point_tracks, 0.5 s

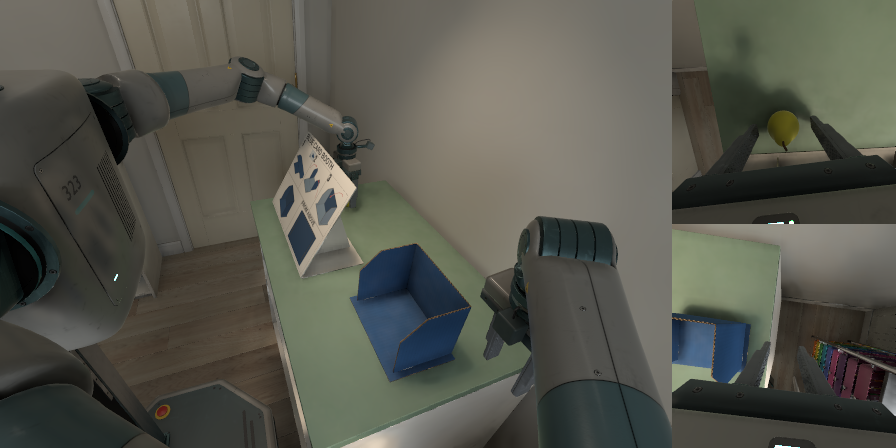R 270 230 489, 11 78 62, 32 56 -76, 50. L 38 -100 1152, 1 80 60, 42 54 -73, 96. Base. Camera 1432, 2 -81 -59
0: (526.0, 324.9, 0.414)
1: (489.3, 348.6, 0.515)
2: (522.4, 389.5, 0.462)
10: (345.6, 167.3, 1.080)
11: (352.3, 204.1, 1.110)
12: (338.4, 189.2, 1.194)
base: (0.000, 0.000, 0.000)

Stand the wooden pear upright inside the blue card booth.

0: (526.0, 325.0, 0.414)
1: (489.3, 348.6, 0.515)
2: (522.3, 389.6, 0.462)
10: (345.6, 168.9, 1.084)
11: (350.1, 203.0, 1.127)
12: (340.7, 192.8, 1.184)
